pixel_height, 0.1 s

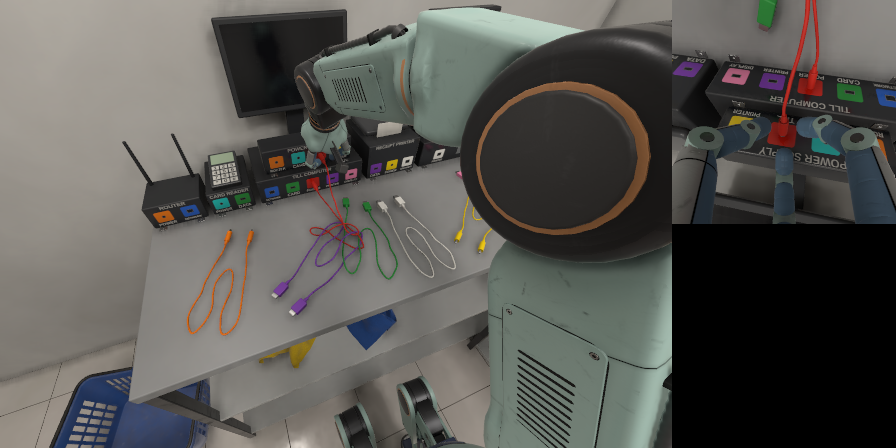R -31 353 563, -6 84 54, -99 -11 6, 29, tips 0 -22 147, 19 11 147, -19 12 147. Base. Head -21 47. Camera 490, 0 73 68, 100 0 0

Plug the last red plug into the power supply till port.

R322155133513477494499t500500500i500500500m500500500 B500500500
